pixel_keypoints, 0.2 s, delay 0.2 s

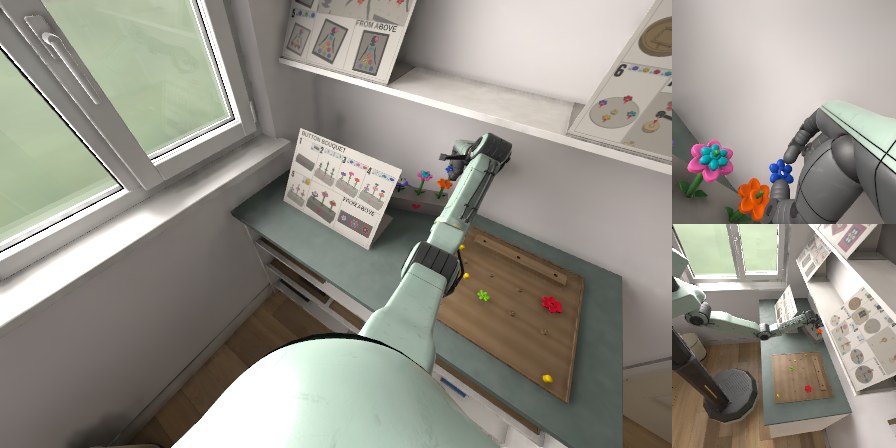R 408 -190 869, 6 44 90, 26 -87 41, 14, tips 23 33 129, 23 78 131, 8 54 75, -13 51 67. Base. Camera 1559, 0 -64 -77

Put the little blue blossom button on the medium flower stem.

R627383509612424509613418503t498505497i501494497m500499501r500499501
